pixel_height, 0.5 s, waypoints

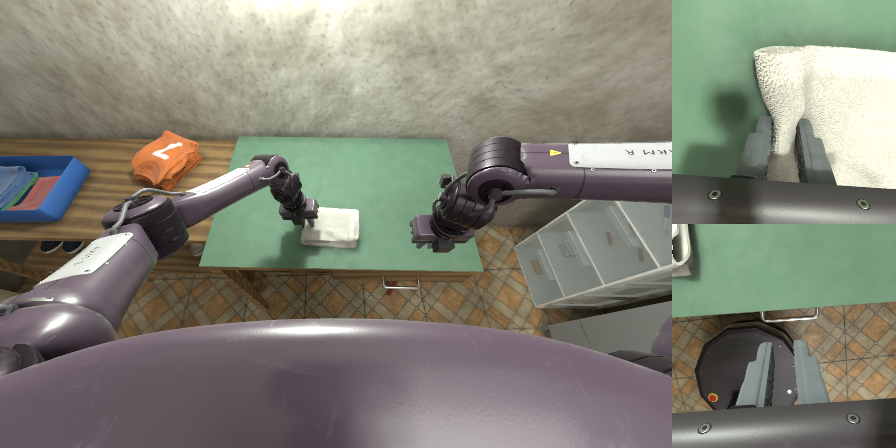R 214 546 259, 0 99 14, 100 0 -1, 16. L -96 738 424, 18 98 5, 98 -17 -5, 19. Base. Head 0 60. Camera 759, 0 87 50, 100 0 0

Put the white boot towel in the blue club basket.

R424242213 L309223020500500500485 E500500
